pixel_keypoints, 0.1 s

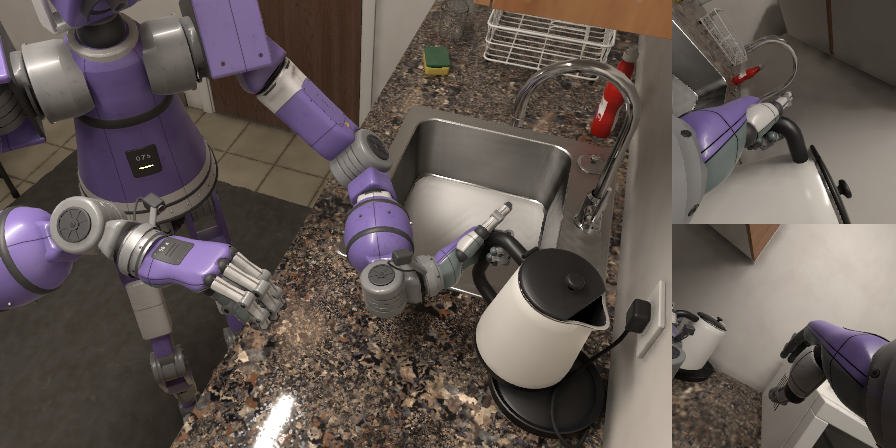R -94 102 699, 63 70 35, 67 -25 -70, 52, tips 15 13 124, 21 80 126, 4 80 126, -12 80 122. L 289 48 884, 91 15 -39, -38 68 -62, 0, tips 63 -97 80, 22 -41 73, 5 -42 67, -12 -50 72. Camera 1805, -1 -68 -73

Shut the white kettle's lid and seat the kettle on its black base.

R349522501405631498437618503t500500500i500500500m500500500r500500500 L601526497678547503679533503t500500500i501497497m500499499r500500499
